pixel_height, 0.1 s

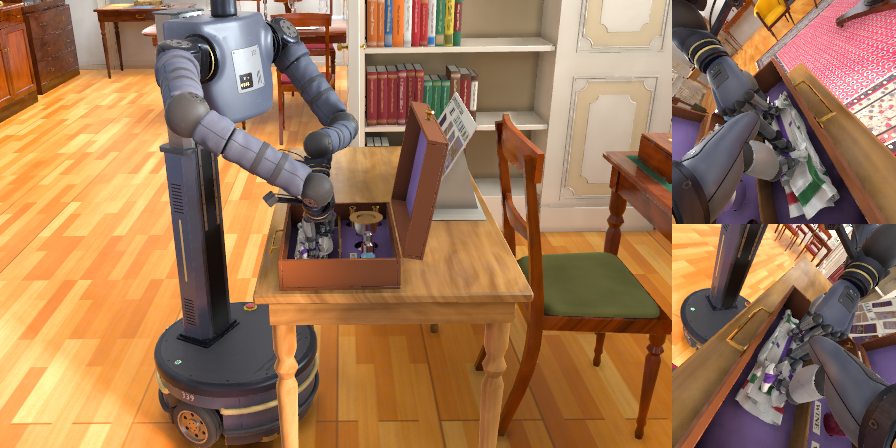R -66 701 1512, 0 100 3, -1 -3 100, 1, tips 16 39 123, 23 55 125, 6 55 125, -10 43 56, -22 42 51. L -69 700 1617, 0 100 0, -1 0 100, 1, tips 15 -34 125, 24 -49 125, 7 -51 125, -10 -43 56, -22 -42 51. Base. Camera 742, -1 39 92, 100 2 0

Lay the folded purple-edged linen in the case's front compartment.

R312251036500500500499t500508497i500496498m499497499r500500500l500500500 L312233037500500500499t501487496i498506498m499506497r500501500l500500500 B500500500
